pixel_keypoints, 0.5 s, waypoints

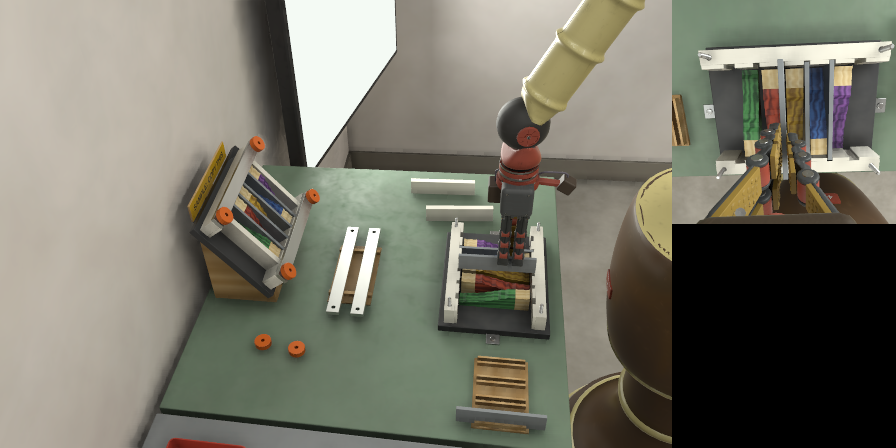R 315 54 1319, 8 76 64, 18 -64 75, 5. Base. Camera 1022, -8 -76 -65

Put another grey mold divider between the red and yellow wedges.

R677475507672557508672546505
